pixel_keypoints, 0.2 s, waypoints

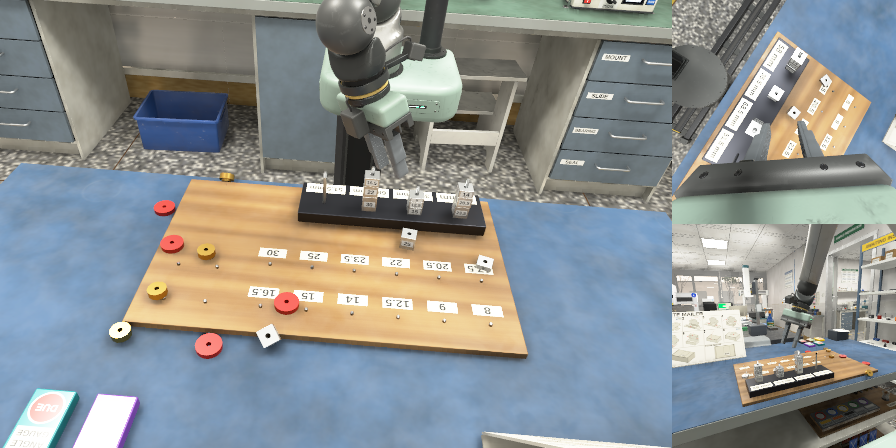R 84 -92 775, 32 73 60, 53 39 -75, 38. Base. Camera 579, 5 -76 -65

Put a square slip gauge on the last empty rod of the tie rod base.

R562335497552432495584446512 B500500500
